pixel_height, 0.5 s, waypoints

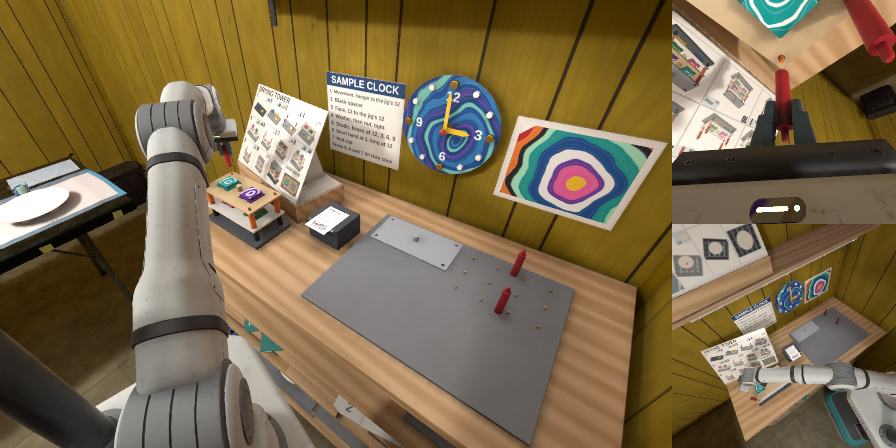R -372 444 947, -10 86 50, -98 0 -19, 16. Camera 660, -2 63 78, 100 4 0

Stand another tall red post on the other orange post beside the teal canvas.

R226156193499501500484
